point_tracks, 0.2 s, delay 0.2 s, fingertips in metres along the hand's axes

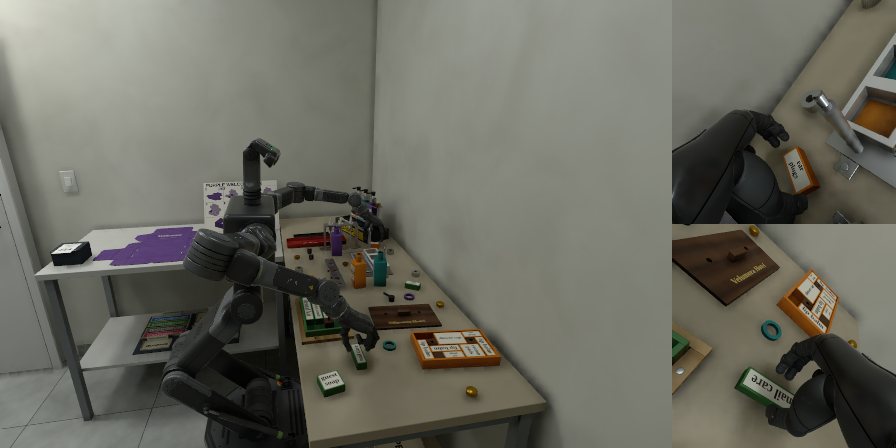R 64 352 1058, 0 95 32, 98 -6 19, 38, tips 15 20 124, 23 74 125, 7 73 125, -10 40 66, -22 39 60. L 194 73 1880, 1 95 32, -97 -7 23, 68, tips 15 -5 124, 24 -88 126, 6 -88 126, -10 -41 66, -21 -39 60. Base. Camera 719, 0 -95 -32
0: (357.9, 308.8, 1.020)
1: (347.4, 346.5, 1.053)
2: (366.9, 343.9, 1.064)
3 thumb: (0.015, 0.020, 0.124)
4 index: (0.023, 0.074, 0.125)
5 middle: (0.007, 0.073, 0.125)
6 ring: (-0.010, 0.040, 0.066)
7 little: (-0.022, 0.039, 0.060)
10: (373.6, 214.9, 1.841)
11: (364.4, 236.5, 1.890)
12: (381.5, 237.9, 1.870)
13 thumb: (0.015, -0.005, 0.124)
14 index: (0.024, -0.088, 0.126)
15 middle: (0.006, -0.088, 0.126)
16 ring: (-0.010, -0.041, 0.066)
17 little: (-0.021, -0.039, 0.060)
base: (0.000, 0.000, 0.000)

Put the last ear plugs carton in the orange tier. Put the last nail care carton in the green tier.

0: (358.0, 316.0, 1.027)
1: (347.6, 353.2, 1.060)
2: (367.1, 350.6, 1.071)
4 index: (0.024, 0.073, 0.125)
5 middle: (0.006, 0.072, 0.125)
6 ring: (-0.010, 0.040, 0.067)
7 little: (-0.021, 0.039, 0.060)
10: (373.4, 219.6, 1.849)
11: (364.2, 241.0, 1.898)
12: (381.4, 242.4, 1.878)
15 middle: (0.006, -0.089, 0.126)
